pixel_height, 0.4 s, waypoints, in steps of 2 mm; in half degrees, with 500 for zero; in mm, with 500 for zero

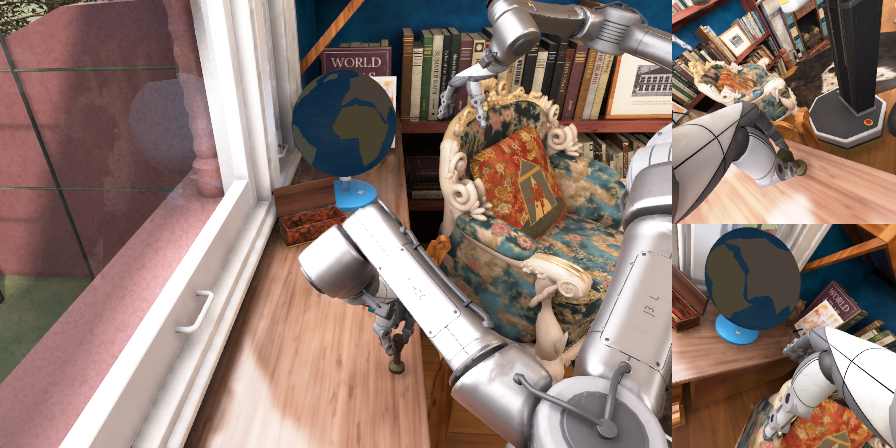R 300 362 1112, 0 100 0, -59 0 81, 104, tips 9 -10 133, 25 112 135, 7 113 135, -11 113 131. L 83 562 558, 6 100 -6, -72 0 -70, 8, tips 16 -33 134, 17 -68 135, 7 -47 77, -11 -44 69. Camera 1436, -2 51 86, 100 4 0

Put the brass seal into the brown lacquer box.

R461118537500500500500 L393313462500497500492t500492498i501508498m500500495r500499495
